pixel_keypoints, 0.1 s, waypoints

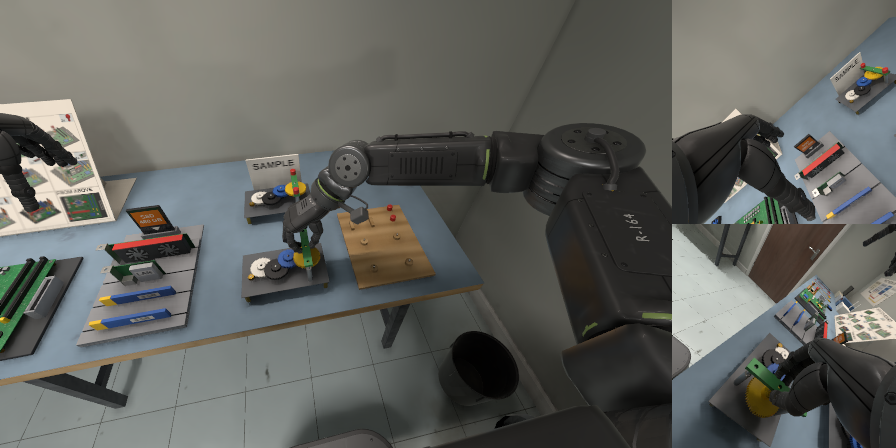R -63 44 548, 0 68 73, -98 16 -14, 11, tips 12 26 104, 20 50 105, 5 50 105, -9 36 47, -17 33 45. L -391 -61 367, 0 68 73, 21 72 -67, 81, tips 13 10 103, 18 -89 104, 3 -90 105, -11 -90 102, -24 -88 86. Base. Head -12 47. Camera 531, 0 -68 -73

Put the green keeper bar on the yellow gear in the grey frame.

R462471512473533508464535511t501515495i499492497m500492497r501499500l501500500 L133294501195469501232402500 B500500501 E501499
